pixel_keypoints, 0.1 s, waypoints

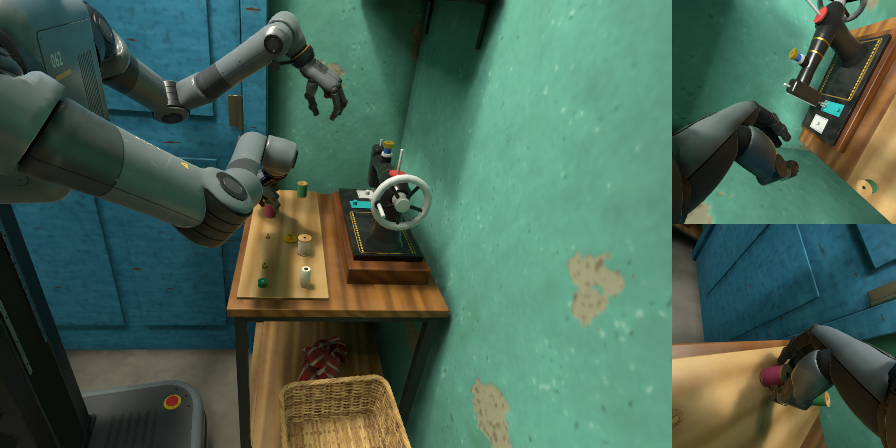R -182 -55 1061, 15 70 70, -70 -42 57, 34, tips 17 22 123, 26 72 125, 6 73 124, -13 40 66. L -30 -301 1035, 0 65 76, -96 -21 17, 31, tips 17 -22 123, 26 -70 124, 6 -71 124, -13 -40 67. Base. Camera 548, 10 -86 -50

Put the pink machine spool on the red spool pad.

R421417500440476497426462502t500500500i500499499m500499499r500500500 L487270500478330501499335499t500500500i500500500m500500500r500500499 B500500500
